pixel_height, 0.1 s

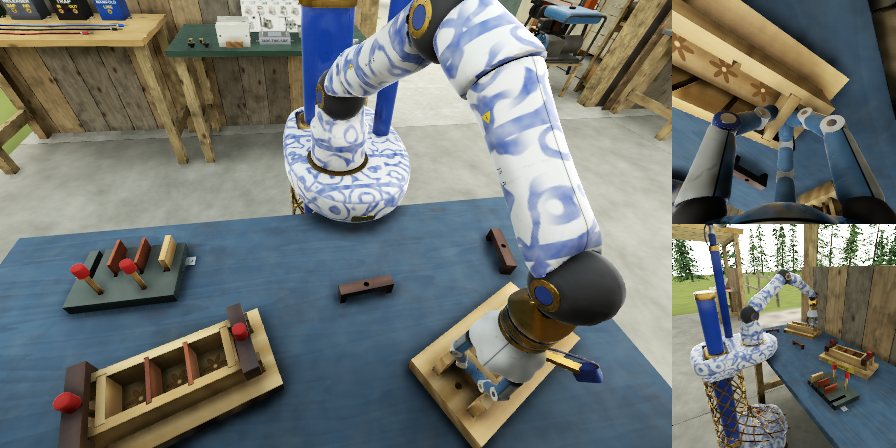R 245 491 164, 3 100 2, -82 3 -57, 6, tips 0 -16 145, 5 7 143, -6 7 142. Base. Camera 570, 3 72 69, 100 -4 0

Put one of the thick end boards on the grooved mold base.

R477369079500500500494t500515492i488490491m512490491 B500500500
